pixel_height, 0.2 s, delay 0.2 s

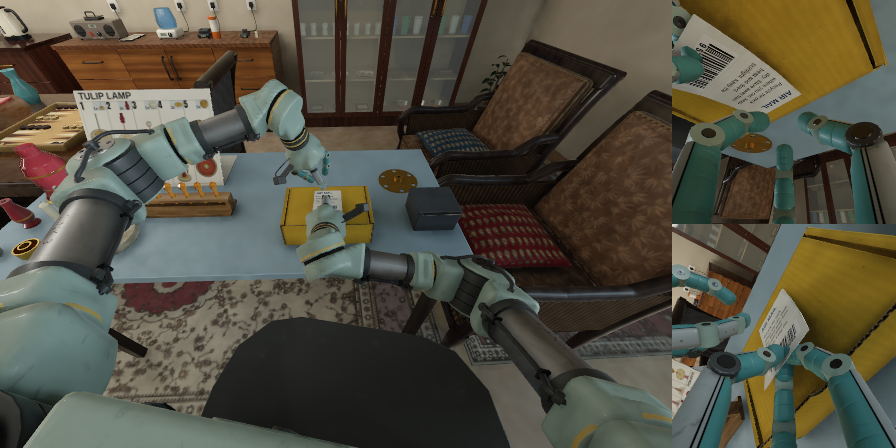R -26 441 457, -2 43 90, 1 91 -43, 0, tips 0 -7 145, 5 3 145, -5 3 146. L -48 408 549, 25 91 32, -96 20 18, 31, tips 0 23 147, 20 -12 147, -20 -11 147. Base. Head 9 47. Camera 543, 0 73 68, 100 1 0

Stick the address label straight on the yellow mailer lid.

R326210101500500500539t500527480i469482469m533481467 L327189097500500500501i500499500m500500500 B500500500 E500500
